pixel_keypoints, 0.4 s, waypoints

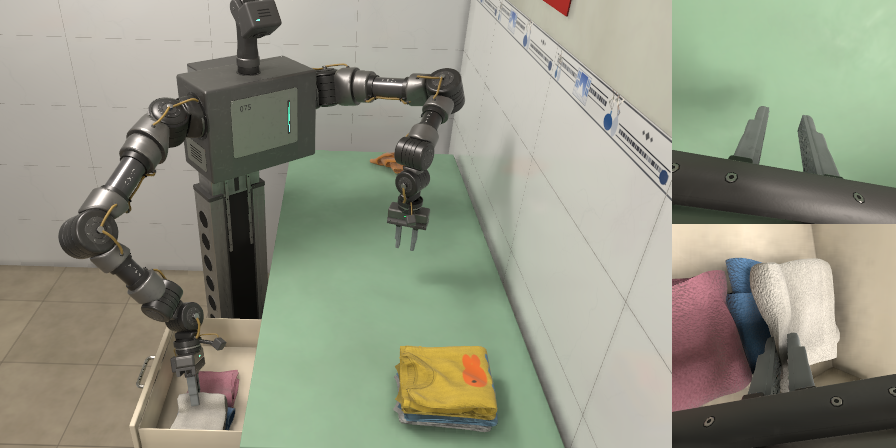R -349 438 1451, 14 99 -2, 1 -2 -100, 9. L 200 59 1677, -3 85 53, -95 -19 24, 32. Base. Camera 1838, 3 -85 -53

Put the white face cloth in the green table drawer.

R354691506361760503360763508 L572475500 B500500499
